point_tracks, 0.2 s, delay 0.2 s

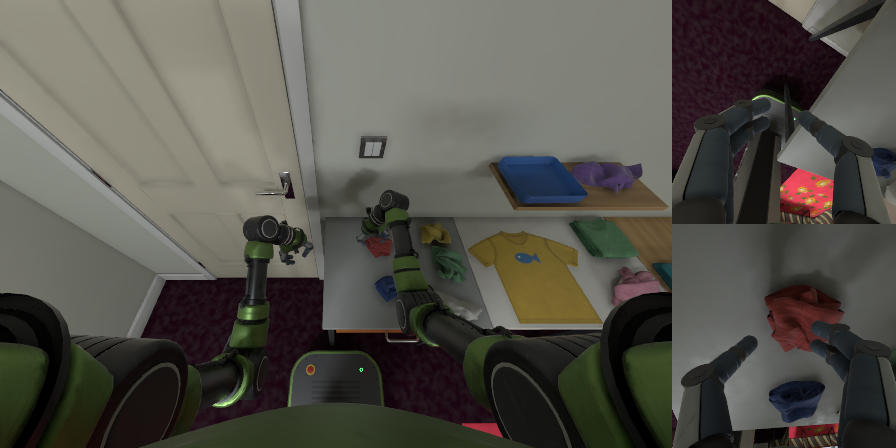R 152 68 927, 12 54 84, 96 -27 3, 59, tips 0 -39 146, 12 38 146, -12 37 147. L -138 119 813, 0 57 82, 92 -31 21, 30, tips 0 24 145, 12 -23 147, -12 -23 146. Base. Head 0 55. Camera 1668, 0 -57 -82
0: (372.2, 224.0, 0.827)
1: (362.6, 242.1, 0.926)
2: (380.9, 236.9, 0.928)
3: (0.000, -0.039, 0.146)
4: (0.012, 0.038, 0.146)
5: (-0.012, 0.037, 0.147)
10: (291.5, 238.8, 0.714)
11: (303.4, 253.3, 0.818)
12: (290.2, 258.1, 0.807)
13: (0.000, 0.024, 0.145)
14: (0.012, -0.023, 0.147)
15: (-0.012, -0.023, 0.146)
base: (0.000, 0.000, 0.000)
head: (-0.001, 0.959)

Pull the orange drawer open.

0: (383.3, 222.6, 0.777)
1: (369.0, 240.6, 0.876)
2: (389.4, 239.3, 0.875)
14: (0.012, -0.023, 0.146)
